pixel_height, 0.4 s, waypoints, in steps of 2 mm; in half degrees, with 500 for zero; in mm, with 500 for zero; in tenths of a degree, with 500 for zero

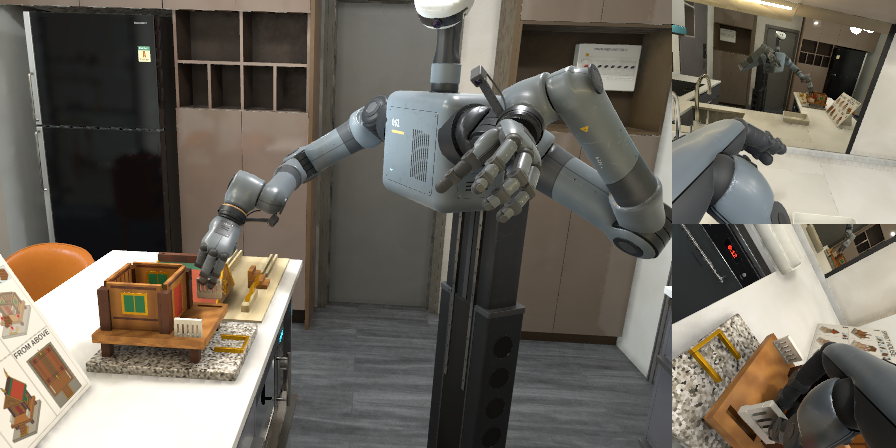R -263 440 1098, -37 93 2, -6 0 -100, 2, tips 16 37 123, 24 55 125, 6 55 124, -14 43 56. L 167 131 663, -71 66 -25, -23 13 97, 96, tips 17 13 122, 29 -106 123, 6 -107 125, -18 -107 121. Base. Camera 1493, 1 27 96, 100 -3 0

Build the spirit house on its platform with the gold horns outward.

R209283521499501500498t507533484i498477489m500485492r500500500 L463187681 B500500500
